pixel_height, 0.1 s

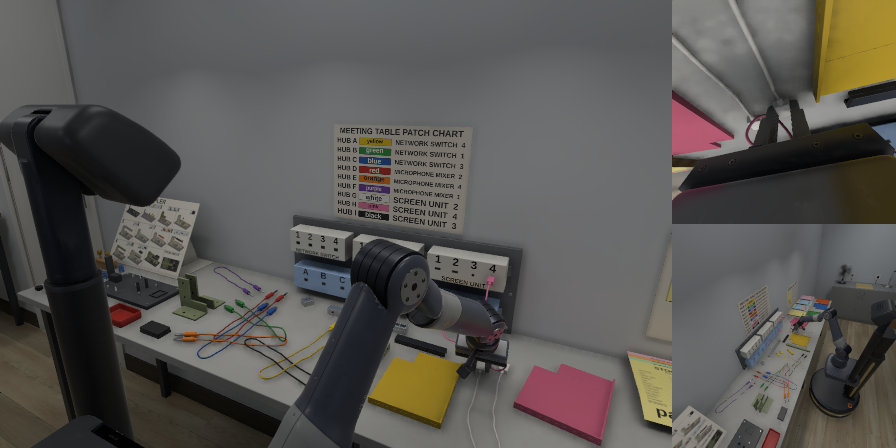R 356 623 830, 24 84 48, -90 1 43, 20. Base. Camera 640, 0 29 96, 100 1 0

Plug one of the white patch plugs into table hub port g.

R480364022500500500480 B500500500
